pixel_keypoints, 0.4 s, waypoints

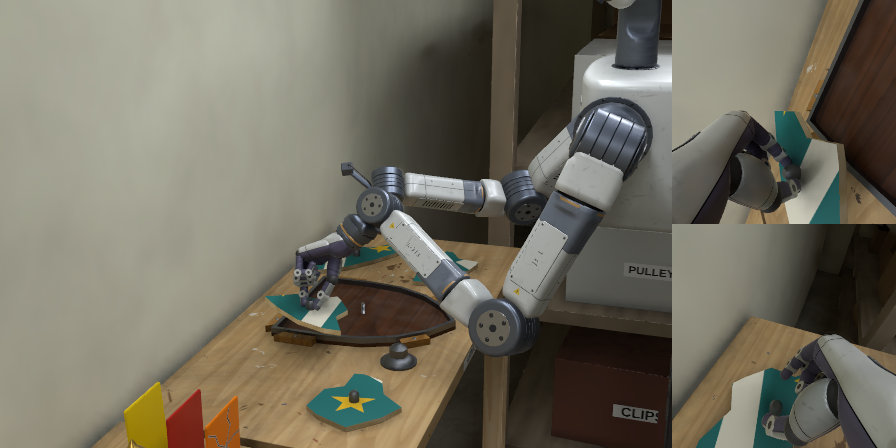R 52 27 2119, -44 77 47, 37 -32 87, 27, tips 15 17 125, 15 76 125, 6 43 74, -10 40 66, -21 39 59. L -49 145 1693, -26 96 -11, 83 16 -53, 6, tips 15 -30 125, 16 -59 126, 6 -44 68, -10 -42 60, -22 -40 54. Camera 791, -3 -94 -33

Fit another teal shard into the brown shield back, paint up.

R544457500518520502524512499t500500500i500500500m500500500r500500500l500500500 L499518524502609521492608515t501494498i501507498m500500500r500500500l501500500
